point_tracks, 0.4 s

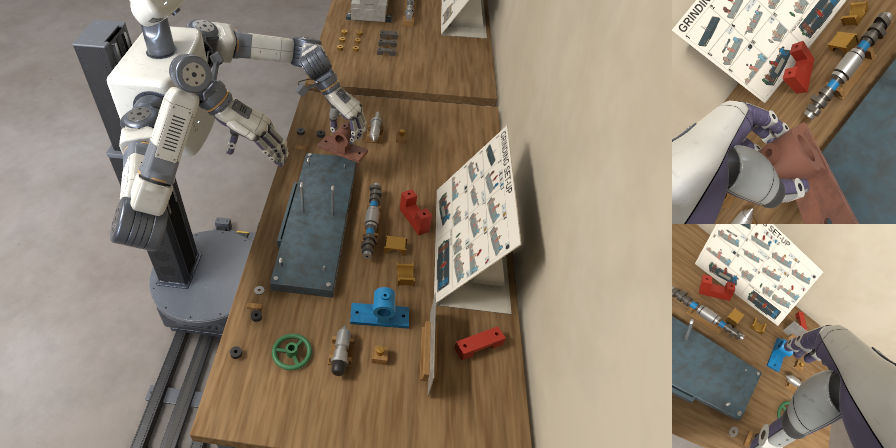R -173 -156 1171, 0 68 74, 99 10 -9, 96, tips 15 -12 123, 21 106 124, 4 106 125, -13 107 122, -28 104 102. L 25 -261 1579, 0 70 72, -86 -37 35, 41, tips 19 -20 126, 25 -76 127, 5 -76 126, -16 -66 120, -30 -87 110. Base. Camera 1145, 0 -68 -74
0: (249.0, 105.0, 1.082)
1: (229.6, 148.7, 1.176)
2: (281.6, 153.6, 1.165)
3: (0.015, -0.012, 0.123)
4: (0.021, 0.106, 0.124)
5: (0.004, 0.106, 0.125)
6: (-0.013, 0.107, 0.122)
7: (-0.028, 0.104, 0.102)
10: (344.3, 98.8, 1.493)
11: (334.7, 130.8, 1.590)
12: (352.7, 137.2, 1.568)
13: (0.019, -0.020, 0.126)
14: (0.025, -0.076, 0.127)
15: (0.005, -0.076, 0.126)
16: (-0.016, -0.066, 0.120)
17: (-0.030, -0.087, 0.110)
base: (0.000, 0.000, 0.000)

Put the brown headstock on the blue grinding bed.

0: (248.1, 104.7, 1.082)
1: (228.8, 148.5, 1.176)
2: (280.8, 153.3, 1.165)
10: (329.9, 98.6, 1.491)
11: (322.1, 132.8, 1.580)
12: (337.3, 135.1, 1.574)
13: (0.021, -0.056, 0.115)
14: (0.023, -0.060, 0.123)
15: (0.005, -0.061, 0.121)
16: (-0.015, -0.061, 0.119)
17: (-0.028, -0.090, 0.109)
